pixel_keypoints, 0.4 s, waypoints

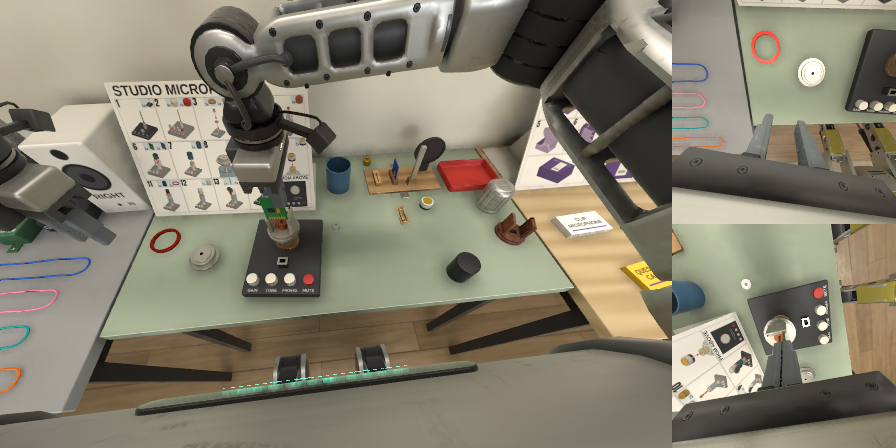R -98 -43 387, 0 57 82, 0 82 -57, 0. L -368 16 338, 0 57 82, 99 13 -9, 30. Base. Head -6 55. Camera 477, 0 -57 -82

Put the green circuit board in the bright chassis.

R427383539445465525444474534
